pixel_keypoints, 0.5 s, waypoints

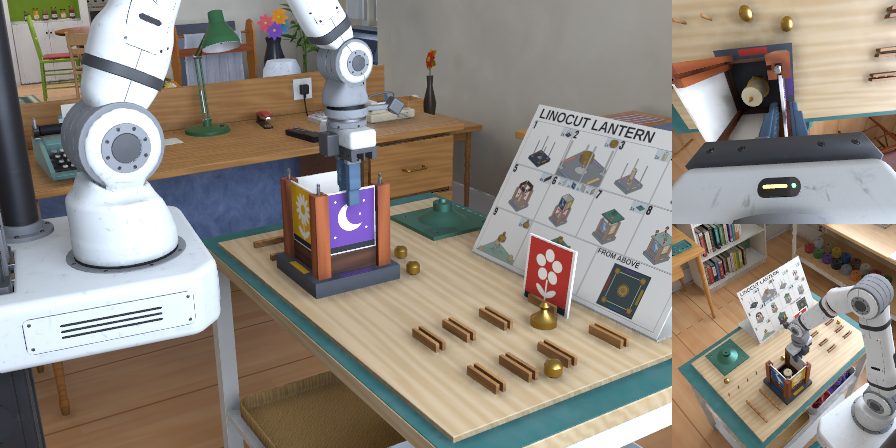R 22 -46 1281, 4 94 33, 46 28 -84, 15. Base. Camera 1368, -3 -94 -33

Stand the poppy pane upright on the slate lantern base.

R515303483512409484522416483
